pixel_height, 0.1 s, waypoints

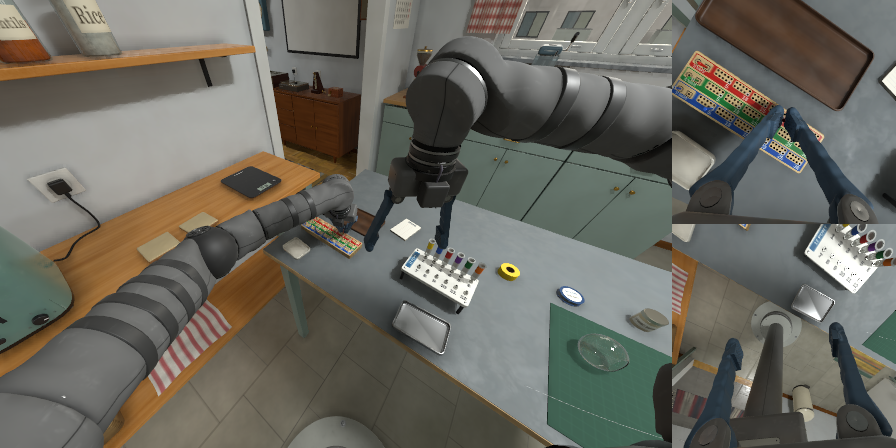R 132 312 292, 0 100 0, 100 0 5, 124. L 30 575 603, 11 91 39, 97 0 -26, 3. Camera 633, 0 68 74, 100 0 0

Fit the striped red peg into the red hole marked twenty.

L343228054499499500497
